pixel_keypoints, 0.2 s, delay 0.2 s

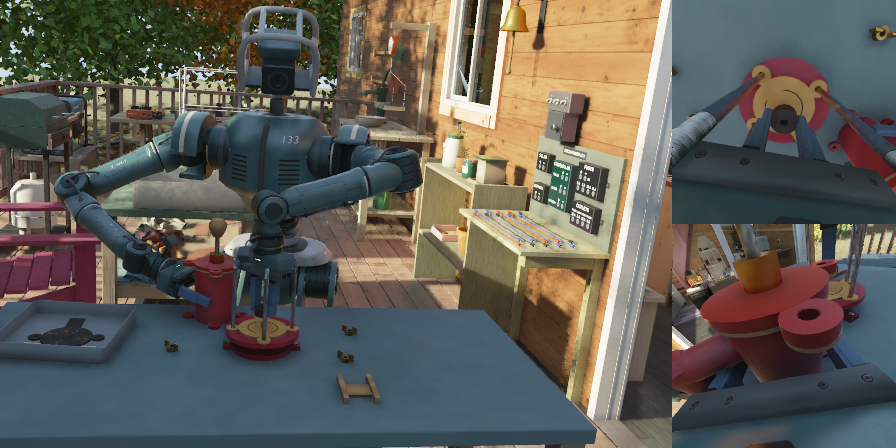R -271 159 1498, 90 39 -18, -27 20 -94, 94. L -146 170 1348, -7 97 23, -80 -20 57, 33. Base. Camera 587, 7 -97 -24

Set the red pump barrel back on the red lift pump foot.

R334570499389592497369613503 L430551504424633497431637511 B500500500
